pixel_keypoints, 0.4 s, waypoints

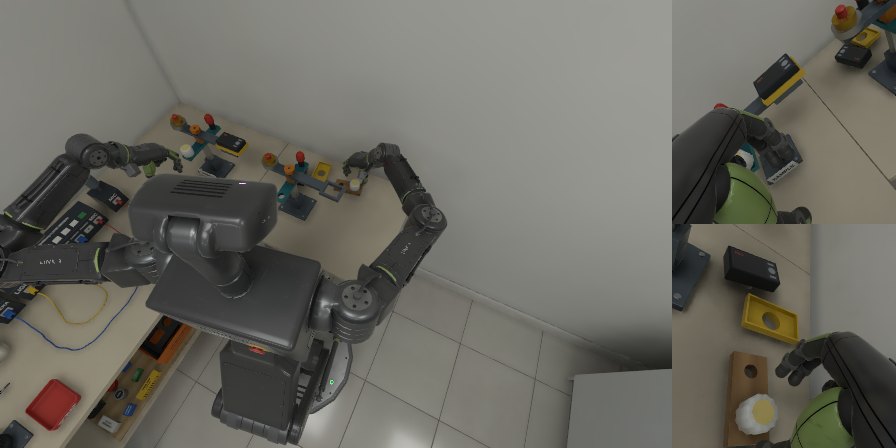R 75 -178 1159, 1 48 88, -75 -58 32, 60, tips 15 9 124, 24 84 125, 6 84 125, -10 40 66, -21 39 59. L -495 -146 904, 2 48 88, -51 76 -40, 45, tips 15 -16 124, 24 -77 125, 6 -77 125, -10 -40 66, -22 -39 59. Base. Camera 1017, -1 -48 -88

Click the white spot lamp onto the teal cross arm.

R519406522525443523512429518t500508500i500491500m500491500r500500500l500500500 L311384500325439498343412502t500500500i500499500m500499500r500500500l500500500 B500500500
